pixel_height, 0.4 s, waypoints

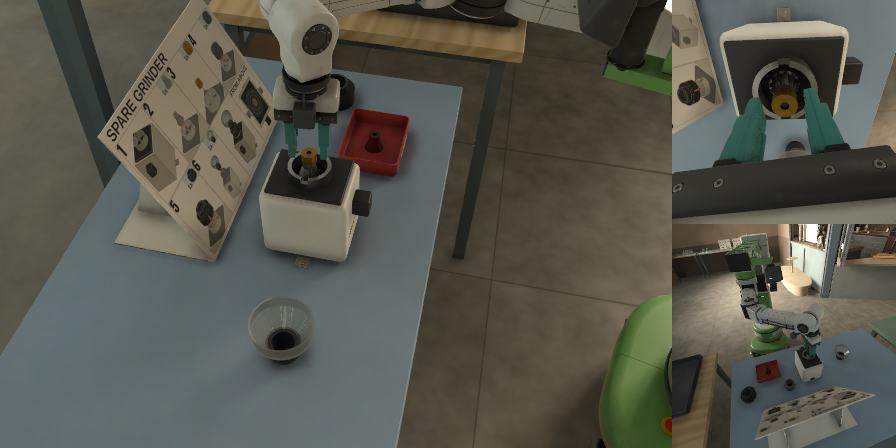R -45 770 836, -1 100 0, 100 1 -8, 39. Camera 981, 0 75 66, 100 0 0

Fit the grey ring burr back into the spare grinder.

R301107240509452527531
